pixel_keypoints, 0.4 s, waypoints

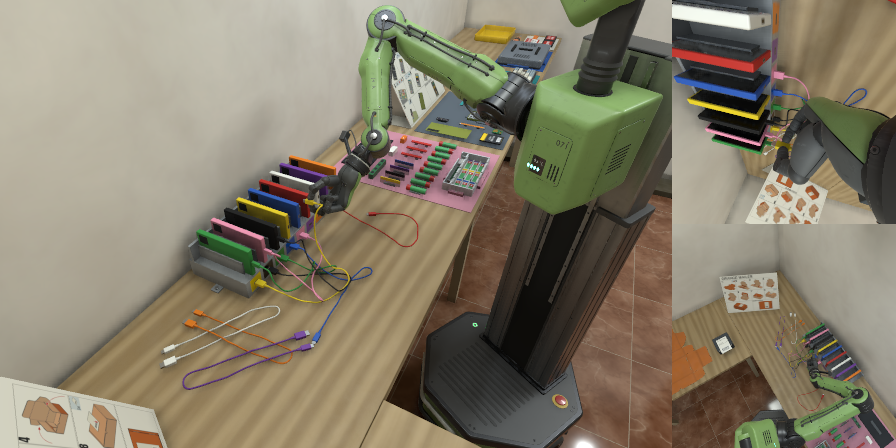R -66 -47 1030, -83 38 -41, 6 79 60, 2, tips 18 33 107, 18 56 108, 7 45 62, -10 43 55. Base. Camera 789, -2 -78 -63

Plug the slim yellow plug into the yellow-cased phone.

R512484550473507554474515550t500506497i502492495m500500500r500500500 B500500500
